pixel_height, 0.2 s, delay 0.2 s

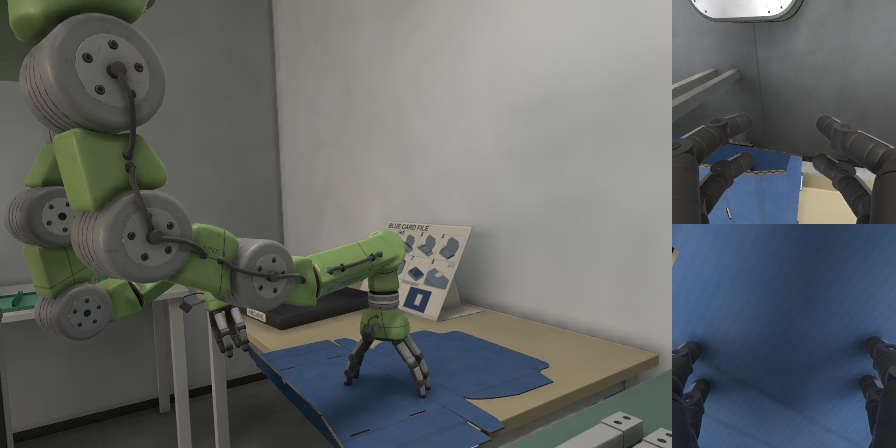R 83 373 843, 0 100 0, -90 0 44, 126, tips 18 -74 146, 18 74 147, -18 74 146, -18 -74 146. L -252 348 1007, 23 97 -7, -44 17 88, 52, tips 18 34 147, 18 -34 146, -18 -34 147, -18 34 147. Base. Camera 388, 0 7 100, 100 4 0

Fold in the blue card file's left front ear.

R385387004499500500500t500501501i500500501m500498500r500499500 L269341040500501500499t500500500i500500501m500501500r500500500
